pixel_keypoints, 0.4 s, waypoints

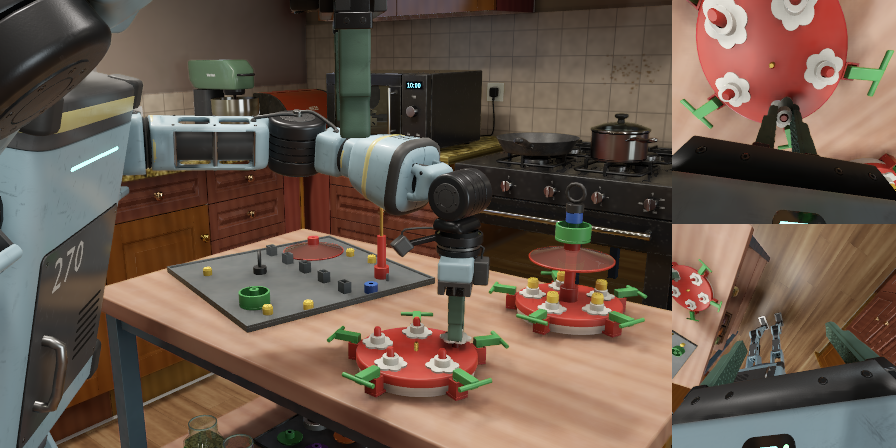R 12 -88 525, 2 97 25, 2 25 -97, 110. L 181 159 1006, 2 97 25, 26 -24 93, 19. Base. Camera 473, -2 -97 -25

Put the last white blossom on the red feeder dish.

R512115500 L620553503619658501617672505 B500500500
